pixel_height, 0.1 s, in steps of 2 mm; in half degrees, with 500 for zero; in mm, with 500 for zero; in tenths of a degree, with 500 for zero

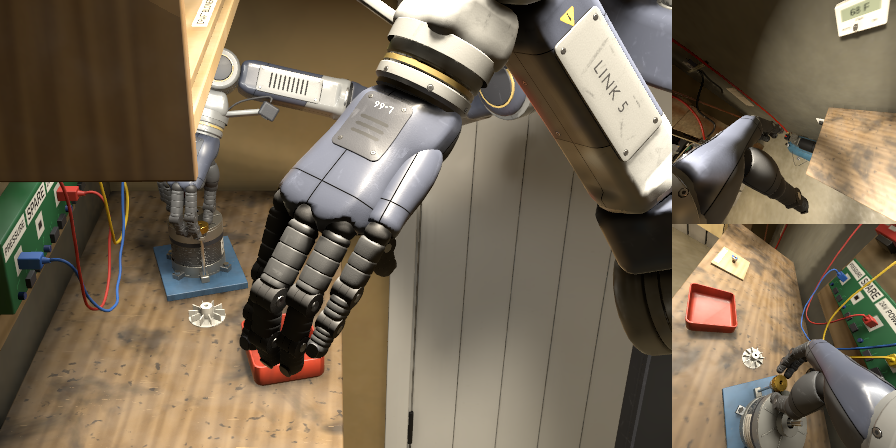R -214 700 1271, 1 100 0, -41 1 -91, 29, tips 15 25 124, 24 69 126, 6 69 125, -10 40 64, -22 39 58. L -7 326 497, -7 100 6, 66 1 75, 96, tips 15 12 123, 21 -106 124, 4 -106 125, -13 -107 122, -28 -104 102. Base. Camera 1678, 0 48 88, 100 0 0

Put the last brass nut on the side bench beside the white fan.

R199223489501553500501t500500500i500501499m500500500r500500502l500500500 L326294676500500500500 B500500500
